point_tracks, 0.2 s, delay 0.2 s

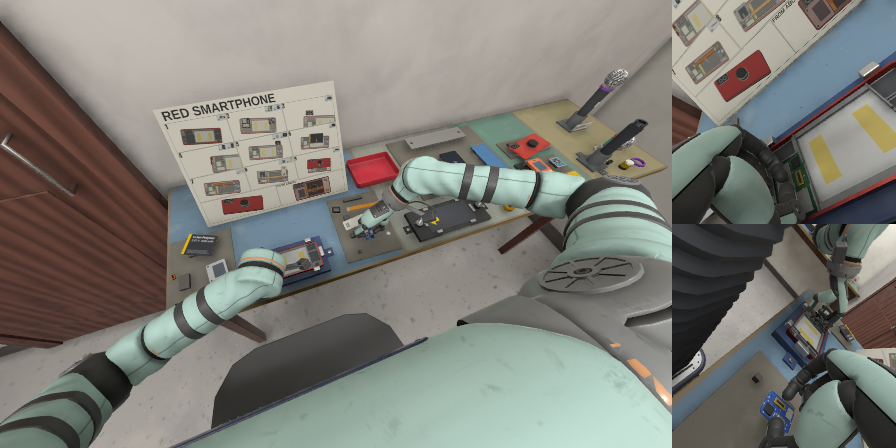R 87 28 634, -2 53 85, -95 27 -19, 11, tips 14 23 91, 14 56 92, 5 38 53. L -165 119 598, 4 59 80, 57 65 -50, 0, tips 15 -31 88, 16 -46 87, 5 -36 60. Base. Head -20 54. Camera 585, 2 -53 -85
0: (375.3, 206.5, 0.532)
1: (373.3, 231.9, 0.637)
2: (362.5, 235.1, 0.631)
3: (0.014, 0.023, 0.091)
4: (0.014, 0.056, 0.092)
5: (0.005, 0.038, 0.053)
10: (254.1, 245.9, 0.502)
11: (270.6, 273.9, 0.593)
12: (267.2, 267.8, 0.603)
13: (0.015, -0.031, 0.088)
14: (0.016, -0.046, 0.087)
15: (0.005, -0.036, 0.060)
base: (0.000, 0.000, 0.000)
head: (-0.351, 0.951)

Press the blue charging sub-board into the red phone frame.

0: (365.9, 208.6, 0.529)
1: (364.2, 234.1, 0.633)
2: (357.1, 236.2, 0.629)
3: (0.014, 0.028, 0.089)
4: (0.015, 0.052, 0.090)
10: (242.0, 243.8, 0.480)
11: (261.3, 277.9, 0.564)
12: (257.6, 264.1, 0.586)
13: (0.014, -0.018, 0.090)
14: (0.014, -0.062, 0.091)
15: (0.005, -0.036, 0.061)
